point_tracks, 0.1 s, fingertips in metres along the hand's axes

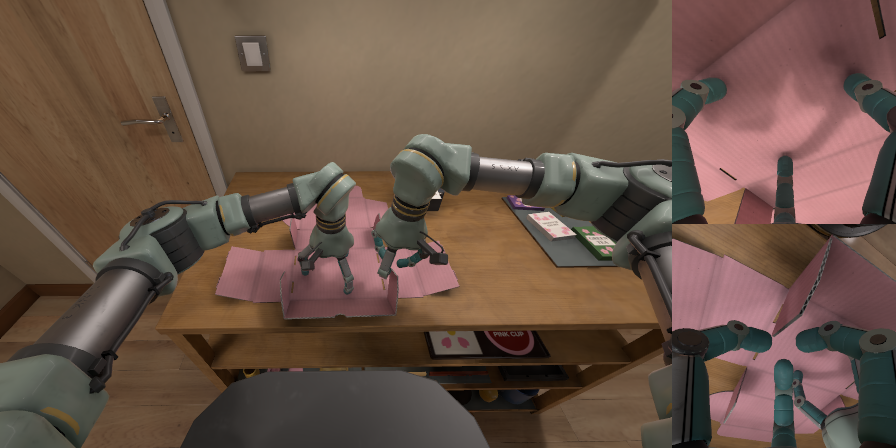R 115 88 558, -7 74 67, -100 -5 -5, 24, tips 0 -20 132, 17 10 133, -17 10 132. L -8 112 633, 1 74 67, -100 1 1, 111, tips 0 65 146, 52 -33 146, -56 -31 147. Base. Head -1 42. Camera 524, 0 -74 -67
0: (402.6, 222.6, 0.477)
1: (399.2, 264.9, 0.559)
2: (378.7, 264.0, 0.557)
3 thumb: (0.000, -0.020, 0.132)
4 index: (0.017, 0.010, 0.133)
5 middle: (-0.017, 0.010, 0.132)
10: (330.4, 233.9, 0.552)
11: (304.4, 269.7, 0.633)
12: (358.8, 269.1, 0.633)
13 thumb: (0.000, 0.065, 0.146)
14 index: (0.052, -0.033, 0.146)
15 middle: (-0.056, -0.031, 0.147)
base: (0.000, 0.000, 0.000)
head: (-0.011, 0.733)

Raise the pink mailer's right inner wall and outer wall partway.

0: (405.8, 213.7, 0.455)
1: (401.8, 259.3, 0.536)
2: (380.4, 258.3, 0.534)
3 thumb: (0.000, -0.020, 0.133)
10: (330.4, 238.2, 0.559)
11: (302.9, 273.0, 0.639)
12: (359.0, 273.0, 0.639)
13 thumb: (0.000, 0.066, 0.146)
14 index: (0.057, -0.033, 0.147)
15 middle: (-0.057, -0.033, 0.147)
head: (-0.013, 0.731)
